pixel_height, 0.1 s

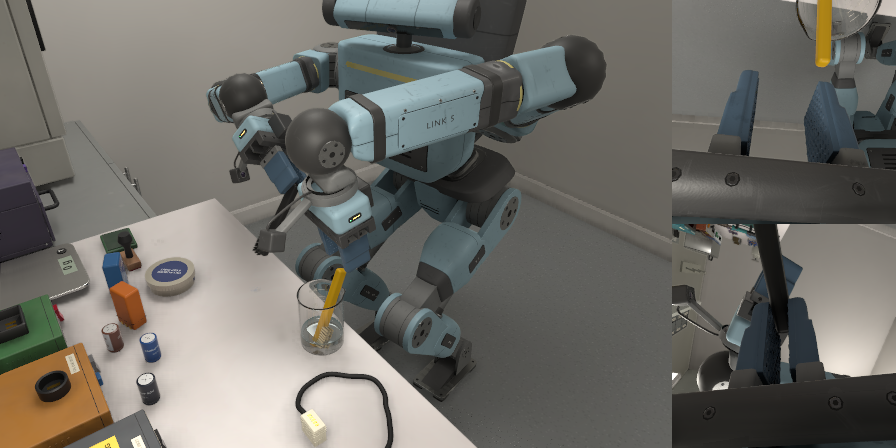R -75 362 709, 47 50 -73, 61 42 68, 10. L 6 410 593, 18 97 14, -53 -2 85, 37. Camera 600, -1 53 85, 100 2 0

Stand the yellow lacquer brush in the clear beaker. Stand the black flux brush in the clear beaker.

R307186239497510487490 L374248203500500500529
